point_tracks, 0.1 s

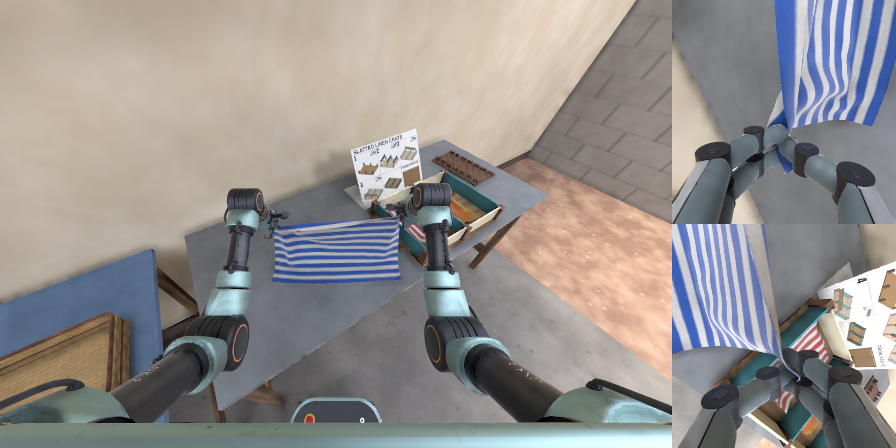R 228 -25 777, -2 17 99, 0 -99 17, 0, tips 0 1 142, 12 3 148, -12 -1 146. L -226 12 795, 1 29 96, 0 96 -29, 0, tips 0 4 143, 12 -6 144, -12 -6 146. Base. Head 0 48. Camera 811, 0 -67 -74
0: (413.4, 207.5, 0.658)
1: (400.9, 218.6, 0.775)
2: (400.7, 212.9, 0.778)
3: (0.000, 0.001, 0.142)
4: (0.012, 0.003, 0.148)
5: (-0.012, -0.001, 0.146)
10: (260.1, 215.3, 0.680)
11: (271.0, 229.1, 0.792)
12: (271.5, 223.7, 0.798)
13: (0.000, 0.004, 0.143)
14: (0.012, -0.006, 0.144)
15: (-0.012, -0.006, 0.146)
base: (0.000, 0.000, 0.000)
head: (-0.001, 0.838)

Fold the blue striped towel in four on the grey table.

0: (411.7, 206.0, 0.690)
1: (400.1, 216.2, 0.808)
2: (399.8, 210.8, 0.811)
3: (0.000, 0.022, 0.127)
4: (0.012, -0.022, 0.132)
5: (-0.012, -0.020, 0.134)
10: (262.7, 214.1, 0.710)
11: (272.8, 226.6, 0.823)
12: (273.3, 221.3, 0.829)
13: (0.000, -0.018, 0.129)
14: (0.012, 0.011, 0.135)
15: (-0.012, 0.014, 0.135)
